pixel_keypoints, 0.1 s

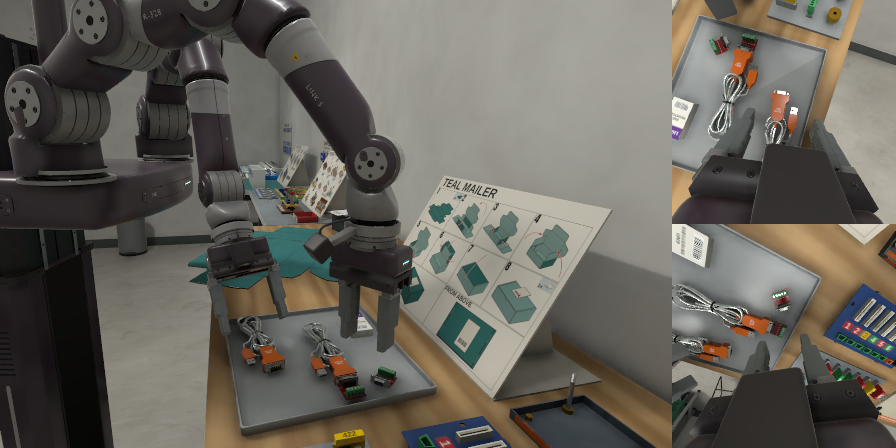R 41 144 524, -3 98 21, 80 15 -58, 46. L -127 147 618, 30 92 -26, -89 18 -42, 80. Base. Camera 355, 3 -97 -22

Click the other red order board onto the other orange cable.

R536526507516641523550672490 L400532501386652501448626501 B500500500
